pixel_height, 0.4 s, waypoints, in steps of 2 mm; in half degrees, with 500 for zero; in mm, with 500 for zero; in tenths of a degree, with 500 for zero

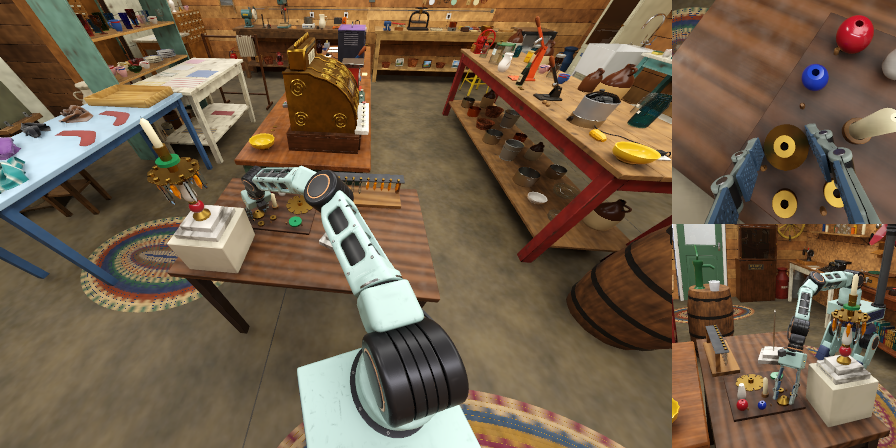R -352 704 718, -29 89 35, 78 0 62, 56. Base. Camera 1522, 0 74 67, 100 0 0

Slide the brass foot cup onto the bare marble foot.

R256210411500500500490
